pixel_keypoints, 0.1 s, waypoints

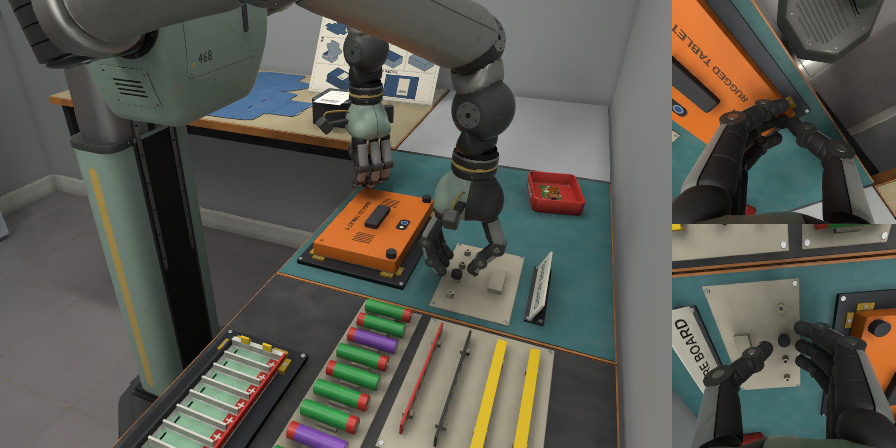R 183 56 752, 0 86 52, -91 -21 35, 25, tips 0 -22 145, 23 20 146, 0 21 147, -23 20 146. L 56 -89 961, 3 88 48, -40 -43 81, 11, tips 0 13 144, 23 -4 145, 0 -16 147, -23 -8 145. Base. Camera 467, -1 -86 -50

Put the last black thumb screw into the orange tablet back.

R632454504637566503604554505t500499500i500499500m500500500r500500500 L529337500526426496531431505t500495498i500499500m500511496r500499500 B499500500
